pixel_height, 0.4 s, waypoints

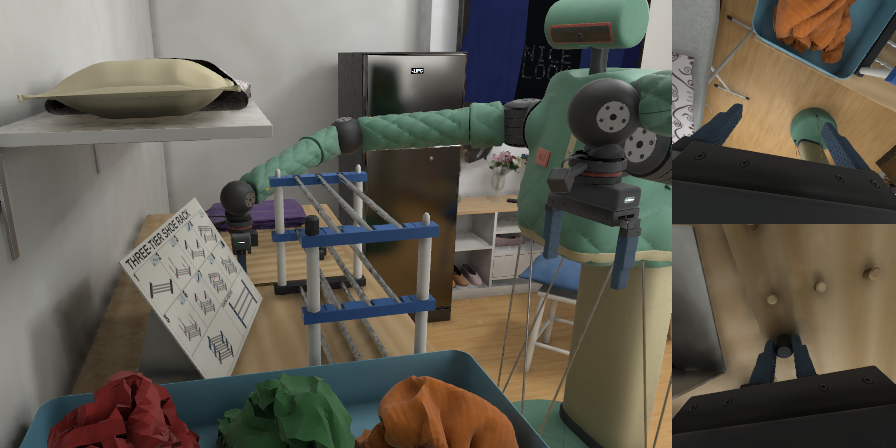R -253 559 1348, 0 100 1, -23 -1 97, 23. L 345 285 714, 0 100 0, -40 0 92, 110. Base. Camera 590, 0 30 95, 100 1 0

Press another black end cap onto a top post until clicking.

R265222161500500500478 L582263306 B500500500
